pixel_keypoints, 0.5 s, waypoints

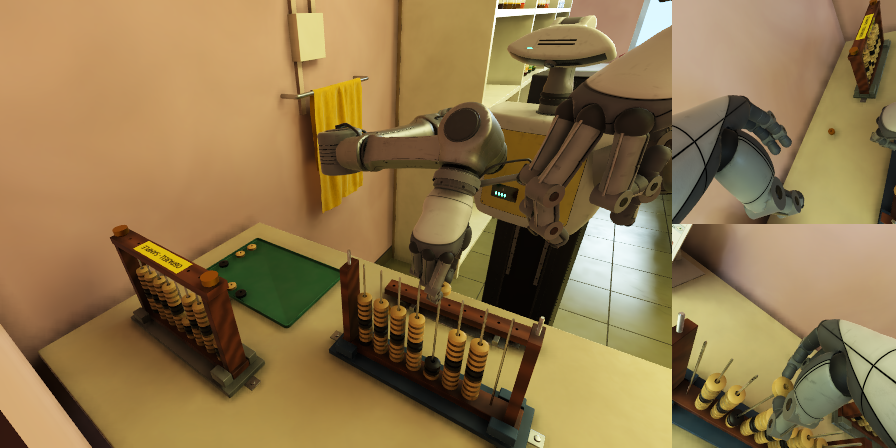R 158 99 522, 6 87 50, -58 44 -69, 12, tips 17 31 122, 18 70 123, 7 48 70, -11 45 62. L 202 -7 280, 6 87 50, 96 -18 19, 54, tips 13 -16 134, 26 -86 135, 6 -86 135, -11 -44 71. Base. Camera 577, -6 -87 -49

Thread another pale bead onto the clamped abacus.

R610509517604603507599615523t500504499i500496499m500500501r500500500 L804239500784474500710498498t500501500i500500500m500500500r500500500 B500500500
